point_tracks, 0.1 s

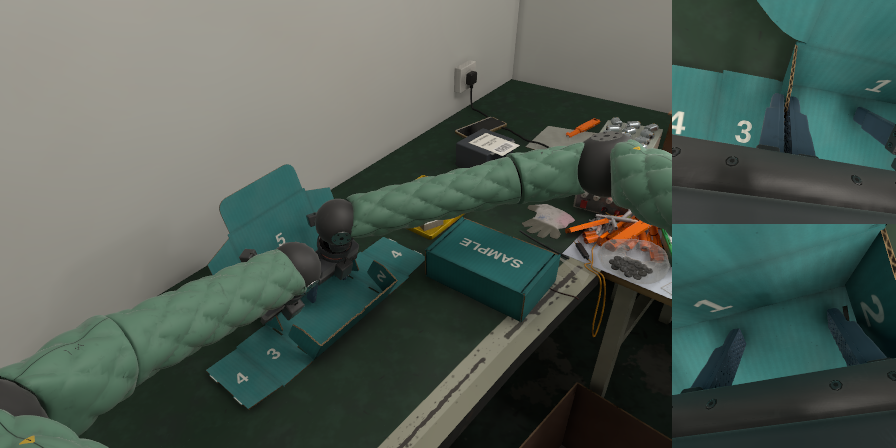R -19 133 1165, -11 66 74, 71 -47 52, 84. L -126 174 1048, -28 49 83, 71 -47 52, 3. Base. Camera 1557, -10 -80 -59
0: (332.2, 249.9, 1.075)
1: (309.0, 296.8, 1.138)
2: (343.1, 271.6, 1.192)
10: (283.0, 288.0, 0.949)
11: (275.5, 308.2, 1.054)
12: (266.4, 314.7, 1.042)
base: (0.000, 0.000, 0.000)

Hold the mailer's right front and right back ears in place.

0: (332.5, 252.6, 1.081)
1: (309.3, 299.1, 1.143)
2: (343.4, 274.1, 1.197)
10: (289.9, 298.0, 0.949)
11: (280.2, 314.3, 1.056)
12: (270.3, 321.4, 1.043)
